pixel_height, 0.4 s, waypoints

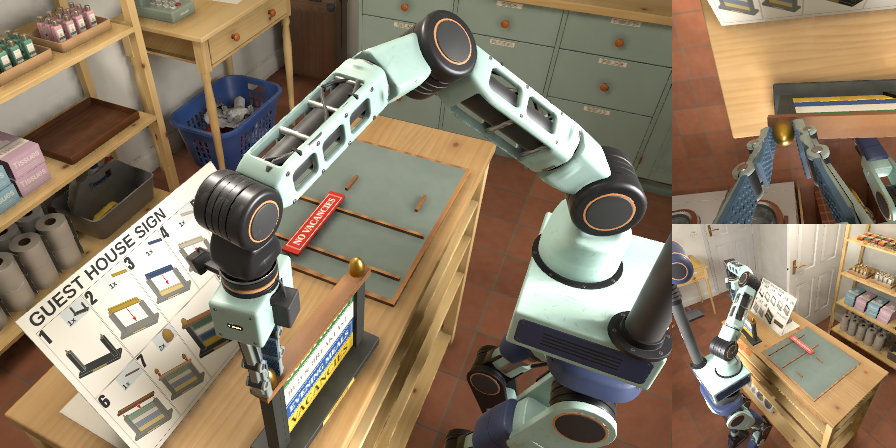R -100 642 430, 1 100 -1, 32 1 95, 25. Base. Camera 860, -1 66 75, 100 1 0

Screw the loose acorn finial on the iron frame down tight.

R266371216502602499489 B500500500
